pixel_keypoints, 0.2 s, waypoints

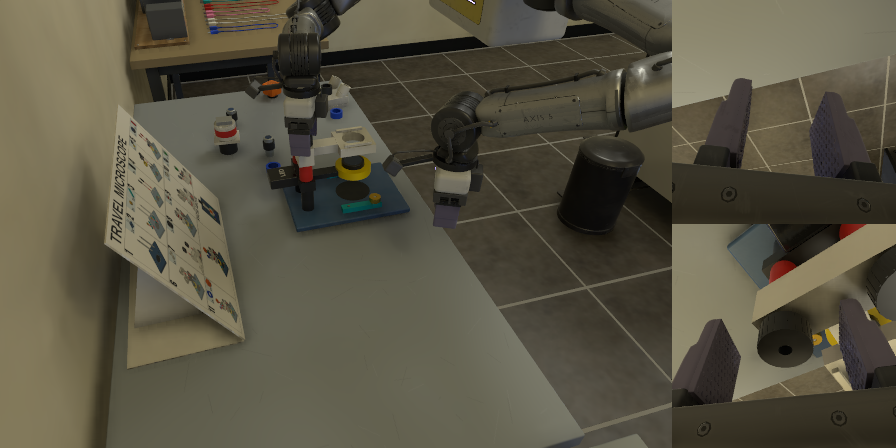R -64 -170 999, 0 77 64, 12 -64 76, 71. L 191 -23 866, 1 77 64, 19 -63 75, 44. Base. Camera 694, -1 -77 -64

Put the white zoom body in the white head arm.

R463276491
